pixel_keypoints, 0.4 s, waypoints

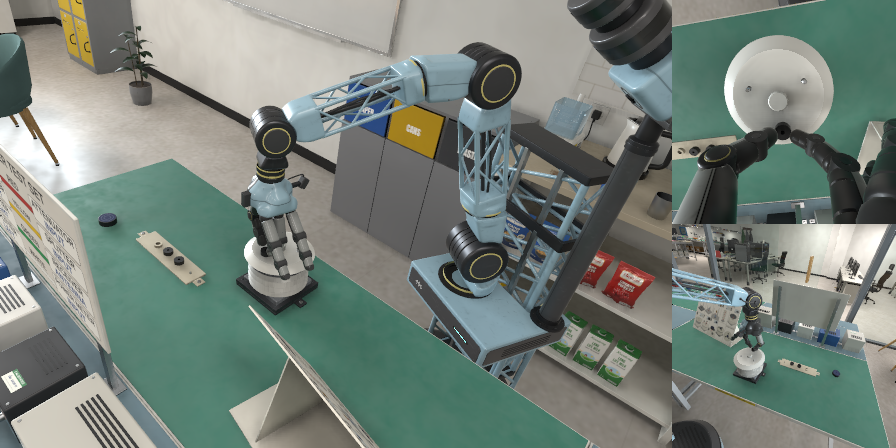R -159 43 1064, -12 81 57, 60 52 -60, 16, tips 0 -21 176, 30 124 157, 0 18 178, -30 123 159. Base. Camera 826, 12 -81 -57

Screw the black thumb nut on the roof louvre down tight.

R433461500422523492439530508t500501499i500499500m500500500r500502498 B500500500
